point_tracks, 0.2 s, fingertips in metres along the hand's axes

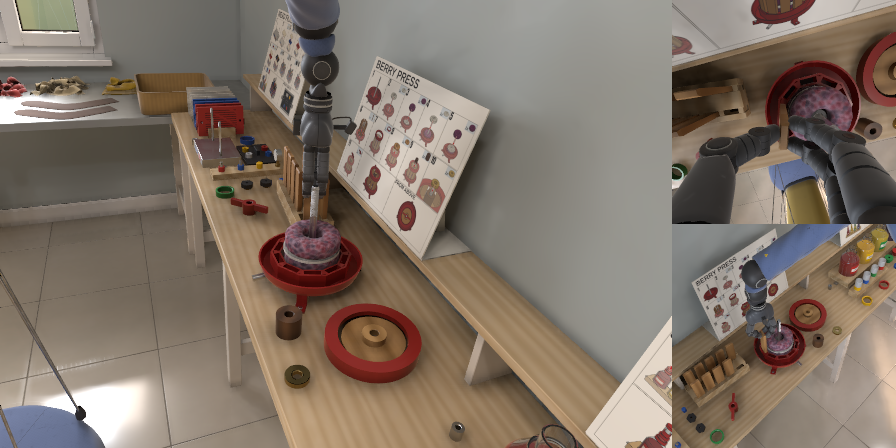R -51 -83 1081, -7 88 48, 9 48 -87, 7, tips 0 -15 176, 15 14 178, -15 14 178. Base. Camera 1452, 8 -86 -50
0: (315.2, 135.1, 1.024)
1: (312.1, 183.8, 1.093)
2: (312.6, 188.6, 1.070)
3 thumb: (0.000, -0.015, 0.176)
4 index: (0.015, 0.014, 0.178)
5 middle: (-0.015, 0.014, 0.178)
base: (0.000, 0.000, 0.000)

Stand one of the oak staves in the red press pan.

0: (314.9, 139.5, 1.028)
1: (312.0, 188.3, 1.094)
2: (312.4, 192.0, 1.077)
3 thumb: (0.000, -0.002, 0.170)
4 index: (0.015, 0.004, 0.174)
5 middle: (-0.015, 0.003, 0.174)
base: (0.000, 0.000, 0.001)
